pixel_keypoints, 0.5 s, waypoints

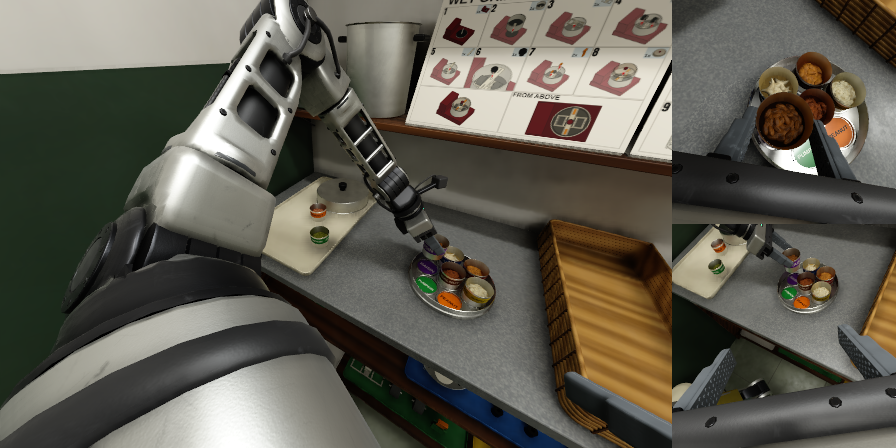R 251 126 176, -9 4 99, 99 -6 9, 110. L 244 42 559, 64 61 46, -1 61 -79, 56. Base. Camera 480, 0 -79 -62

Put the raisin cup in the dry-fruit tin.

R968948508 L569501554595557557587529542 B500500500
